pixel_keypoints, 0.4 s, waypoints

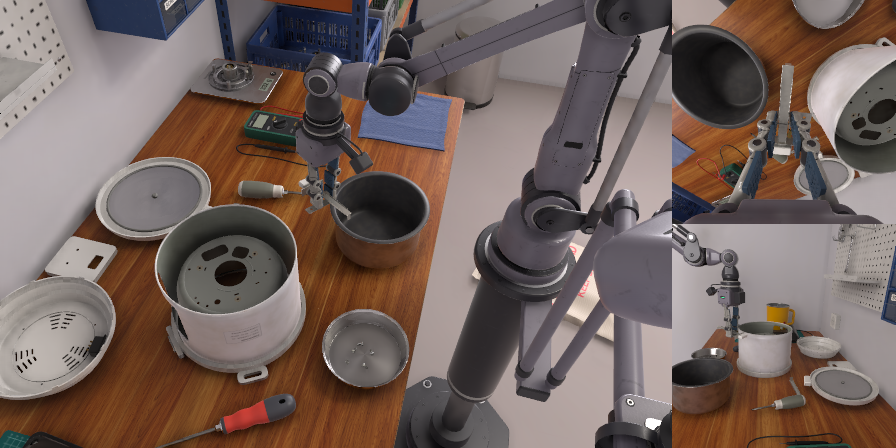R -22 -53 934, -2 67 74, -75 48 -45, 18. Camera 868, 0 -66 -75

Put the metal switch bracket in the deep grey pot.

R541368601540437588533445597
